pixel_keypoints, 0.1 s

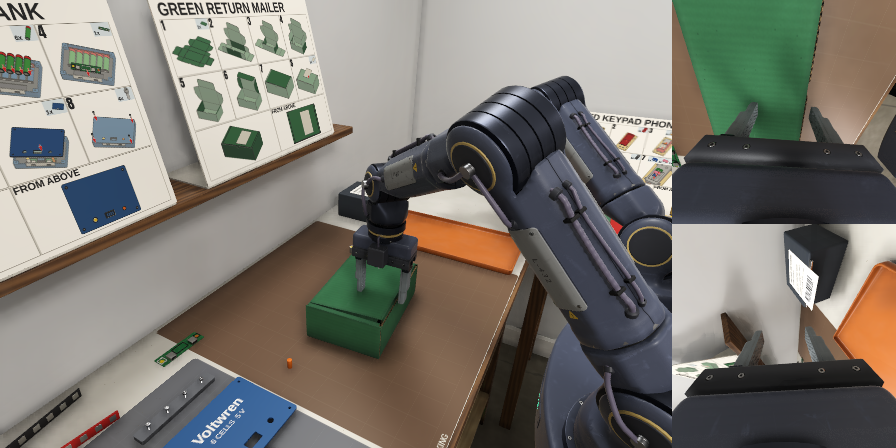R 221 -152 1265, -95 27 12, 29 92 26, 60. L 88 128 865, -2 89 45, 89 22 -40, 75. Base. Camera 593, 0 -89 -45

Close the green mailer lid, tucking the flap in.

R618400499573398499580438500 L548521504566612505524593502 B500500500
